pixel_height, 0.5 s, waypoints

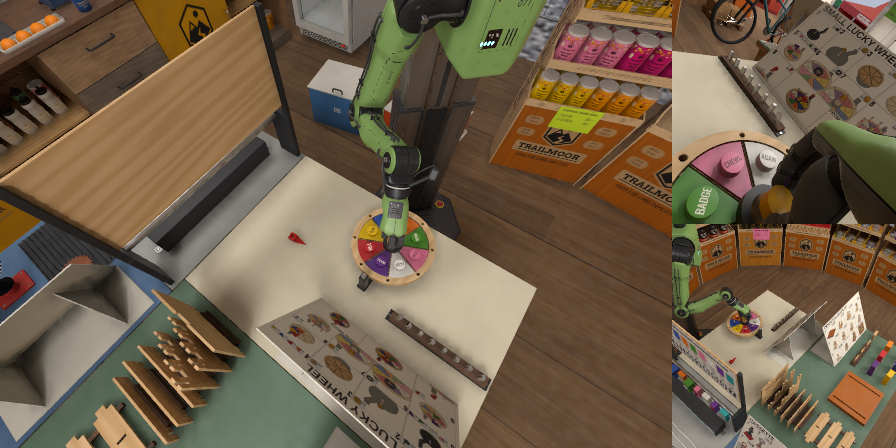R 113 754 346, -1 100 -1, -17 -1 -98, 24, tips 14 24 124, 24 63 125, 6 63 126, -10 43 55. Base. Camera 849, -6 89 46, 100 6 0

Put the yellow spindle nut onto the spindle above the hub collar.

R394236095500500500523t500487500i500516500m500517499r500498504 B500500500
